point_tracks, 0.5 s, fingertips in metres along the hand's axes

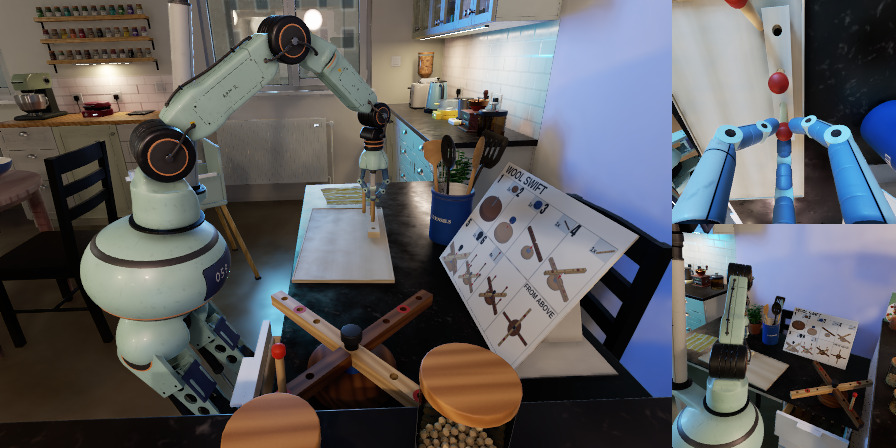R 120 -93 1225, 3 91 41, 80 22 -56, 14, tips 0 -15 146, 13 7 146, -13 8 146. Base. Camera 527, -3 -92 -40
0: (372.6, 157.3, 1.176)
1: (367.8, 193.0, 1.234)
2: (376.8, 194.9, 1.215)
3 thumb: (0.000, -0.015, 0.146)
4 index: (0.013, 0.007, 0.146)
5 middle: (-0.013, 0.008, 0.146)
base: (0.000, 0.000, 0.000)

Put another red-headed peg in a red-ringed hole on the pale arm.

0: (372.4, 151.8, 1.168)
1: (369.4, 188.4, 1.222)
2: (374.8, 189.5, 1.211)
3 thumb: (0.000, 0.000, 0.139)
4 index: (-0.003, -0.001, 0.135)
5 middle: (0.005, -0.003, 0.135)
